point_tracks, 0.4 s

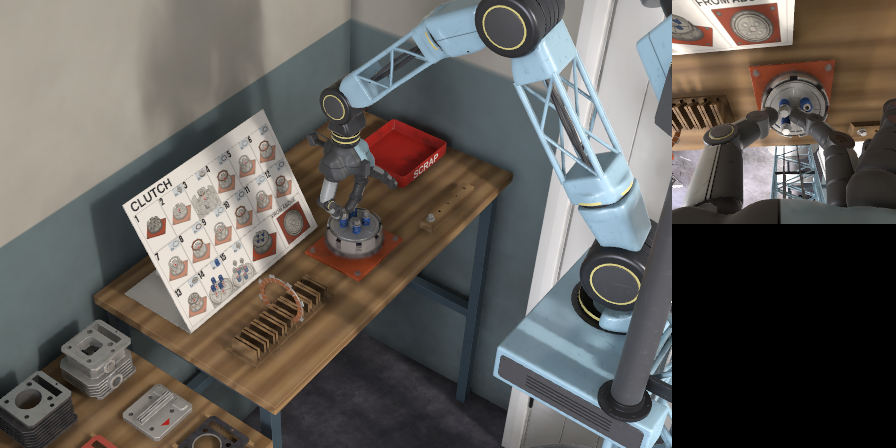R 17 -37 2156, -1 76 64, 70 -45 56, 15, tips 0 -20 176, 30 125 157, 0 18 178, -30 124 157. Base. Camera 1486, 1 -76 -65
0: (344.1, 161.4, 2.078)
1: (337.4, 209.6, 2.146)
2: (348.5, 202.5, 2.165)
3: (0.000, -0.020, 0.176)
4: (0.030, 0.125, 0.157)
5: (0.000, 0.018, 0.178)
6: (-0.030, 0.124, 0.157)
base: (0.000, 0.000, 0.000)

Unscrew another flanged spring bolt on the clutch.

0: (344.2, 162.1, 2.079)
1: (334.9, 206.7, 2.156)
2: (351.2, 206.6, 2.157)
3: (0.000, -0.019, 0.176)
4: (0.030, 0.124, 0.158)
